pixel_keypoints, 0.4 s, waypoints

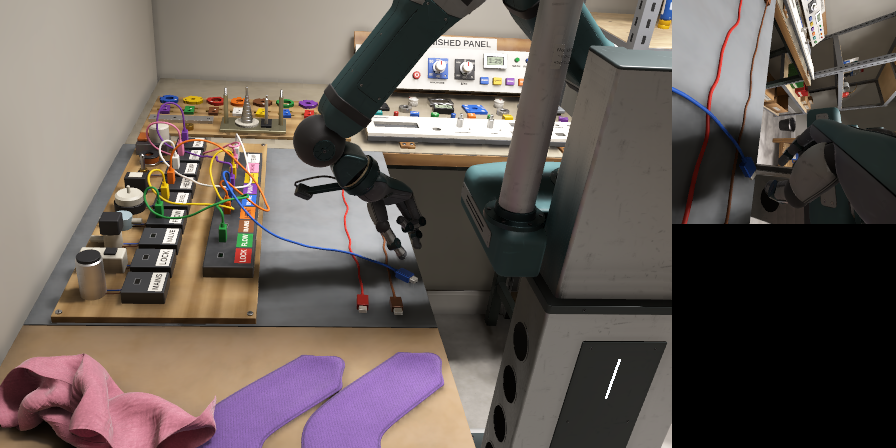R 117 35 1059, 37 92 10, 66 -34 67, 14, tips 15 26 124, 15 67 125, 6 43 74. Base. Camera 608, 6 -87 -49

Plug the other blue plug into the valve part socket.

R534467532557572527570558529t500500500i500500500m500500500 B500500500
